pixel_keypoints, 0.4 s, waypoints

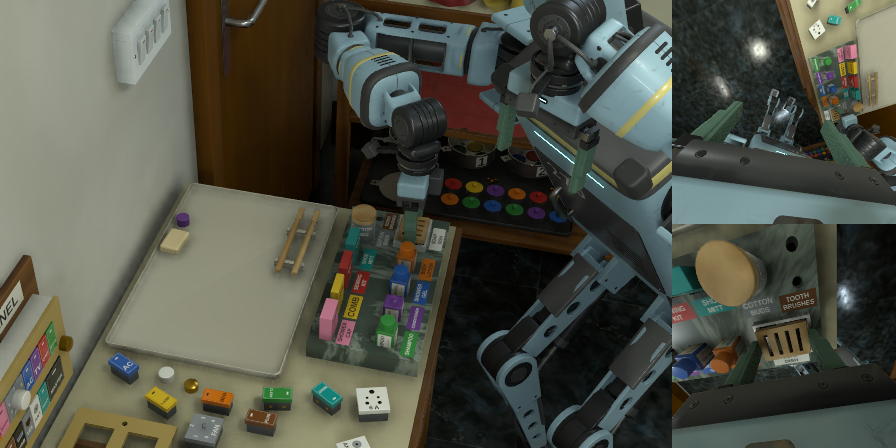R 136 -1 1855, 0 80 60, 22 -59 78, 65. L 267 -83 1384, -3 76 65, -68 -49 54, 110. Base. Camera 1255, 3 -76 -64

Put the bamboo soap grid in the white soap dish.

R581418499571521504579479500
